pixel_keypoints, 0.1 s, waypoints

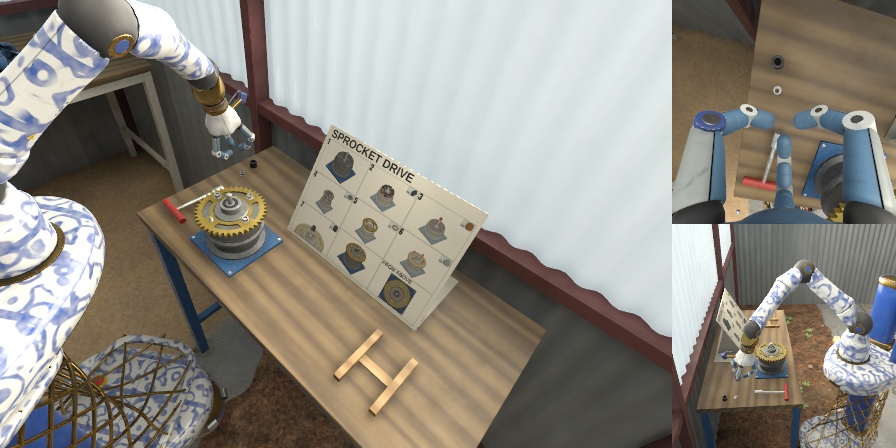R -285 -209 1070, 8 53 85, 50 71 -49, 24, tips 0 -20 133, 17 10 133, -17 10 133. Base. Camera 756, 7 -69 -72

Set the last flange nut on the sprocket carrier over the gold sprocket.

R398347560402392547407407540t500501499i500500500m501499499 B499500500
